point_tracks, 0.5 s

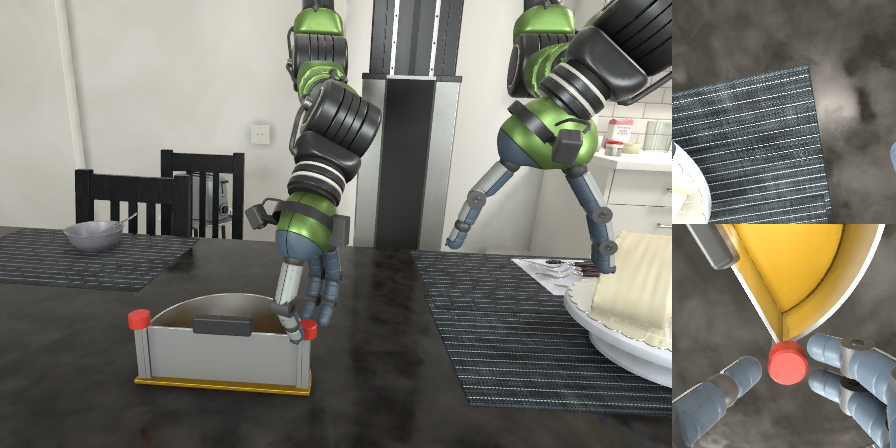R -35 113 496, -4 96 29, 42 -24 87, 28, tips 0 -22 146, 12 22 146, -12 22 146. L 207 23 459, -4 96 28, -95 -13 29, 126, tips 0 75 145, 12 -74 147, -12 -74 147. Base. Camera 346, 4 -96 -28
0: (307.9, 221.1, 0.461)
1: (294.9, 328.9, 0.475)
2: (314.7, 310.8, 0.516)
3: (0.000, -0.022, 0.146)
4: (0.012, 0.022, 0.146)
5: (-0.012, 0.022, 0.146)
10: (546.2, 131.8, 0.425)
11: (456.3, 235.6, 0.480)
12: (602.1, 254.6, 0.438)
13: (0.000, 0.075, 0.145)
14: (0.012, -0.074, 0.147)
15: (-0.012, -0.074, 0.147)
base: (0.000, 0.000, 0.000)

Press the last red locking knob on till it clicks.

0: (308.2, 223.4, 0.462)
1: (300.7, 325.9, 0.486)
2: (309.8, 317.7, 0.506)
3: (0.000, -0.011, 0.143)
4: (0.012, 0.014, 0.145)
5: (-0.012, 0.013, 0.145)
10: (546.2, 132.3, 0.425)
11: (456.3, 236.2, 0.480)
12: (602.2, 255.2, 0.438)
